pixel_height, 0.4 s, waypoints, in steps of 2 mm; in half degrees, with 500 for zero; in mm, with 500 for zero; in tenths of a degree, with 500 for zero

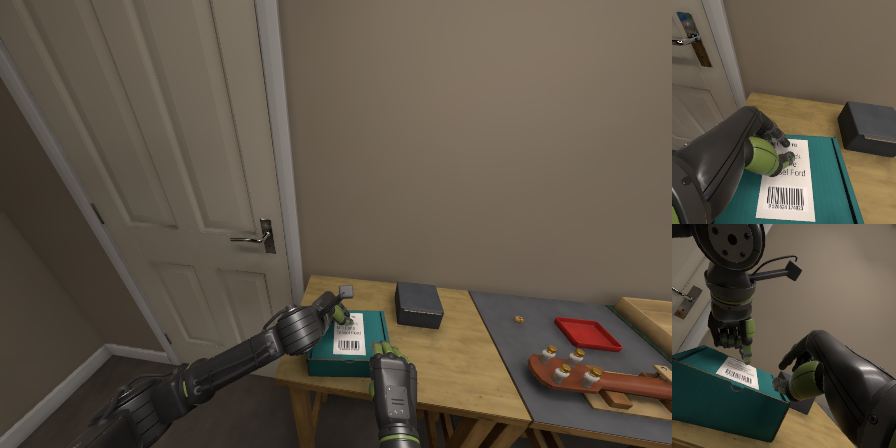R 82 470 285, -4 55 83, 11 -83 55, 5, tips 15 32 125, 16 61 126, 6 44 74, -10 40 66, -22 40 59. L 30 492 396, 60 78 19, 31 0 -95, 1, tips 15 -36 124, 16 -58 125, 7 -44 71, -9 -40 63, -21 -39 58. Base. Camera 1448, 0 48 88, 100 0 0

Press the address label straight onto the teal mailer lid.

R420345496512485500499t500500500i500501500m500500500l500500500 L347329472500500500504t500502500i500498500m500500502r500500502l500500501 B500500500
